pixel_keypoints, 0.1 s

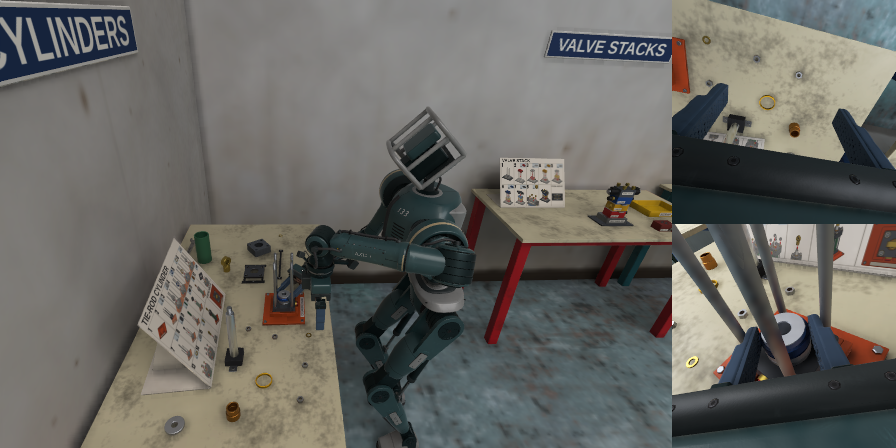R -187 257 1379, -63 60 -49, -76 -35 55, 49. L -45 222 987, -5 87 48, 10 49 -87, 110. Base. Camera 967, 5 -87 -48

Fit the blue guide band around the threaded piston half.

R470571500456611498441596502 L483569500 B500500500
